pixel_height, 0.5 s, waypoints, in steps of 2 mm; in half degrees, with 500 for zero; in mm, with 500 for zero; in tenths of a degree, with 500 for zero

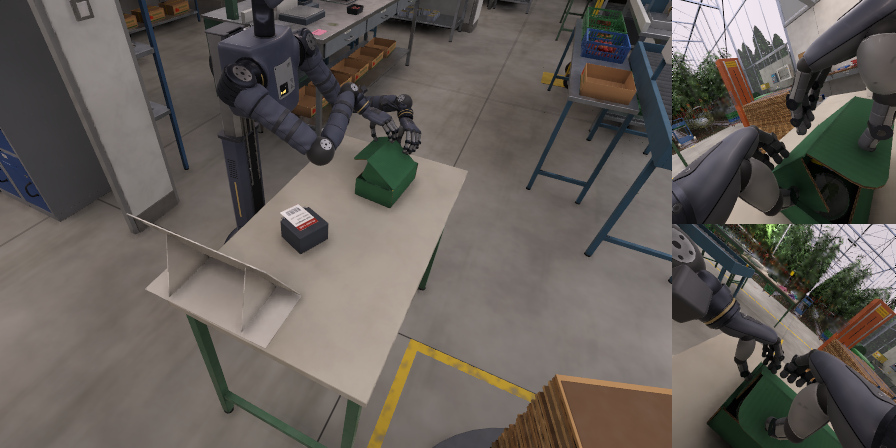R 223 750 1328, 26 96 -10, 89 -28 -36, 58, tips 15 10 124, 21 83 125, 4 83 125, -12 84 122, -27 86 109. L 300 802 1330, -20 82 -53, -36 44 82, 41, tips 14 -19 124, 21 -75 125, 4 -74 126, -12 -69 121, -27 -71 109. Base. Camera 1721, 3 68 74, 100 -4 0

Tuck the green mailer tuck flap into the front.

R384138483500500500499t500500500i500501500m500500500r500501500l500500500 L416153454528515507519t501509500i500491500m500489499r500484500l500485500 B500500500
